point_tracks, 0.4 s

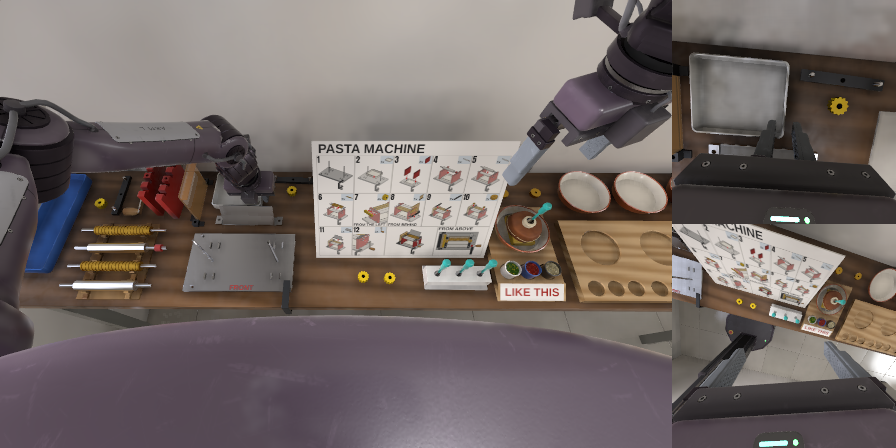R 277 -81 410, 0 45 89, 94 -31 16, 110. L -202 -71 855, 0 26 97, 100 1 0, 22. Base. Head 0 63. Camera 768, 0 -45 -89
0: (630.1, 79.6, 0.303)
1: (509.3, 174.1, 0.400)
2: (594.6, 146.0, 0.420)
10: (246.8, 178.5, 0.739)
11: (266.7, 196.3, 0.855)
12: (250.9, 196.2, 0.855)
base: (0.000, 0.000, 0.000)
head: (-0.001, 1.099)

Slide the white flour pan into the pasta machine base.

0: (630.2, 79.8, 0.303)
1: (509.3, 174.2, 0.400)
2: (594.6, 146.0, 0.420)
10: (248.4, 180.7, 0.751)
11: (267.8, 197.9, 0.867)
12: (252.2, 197.8, 0.867)
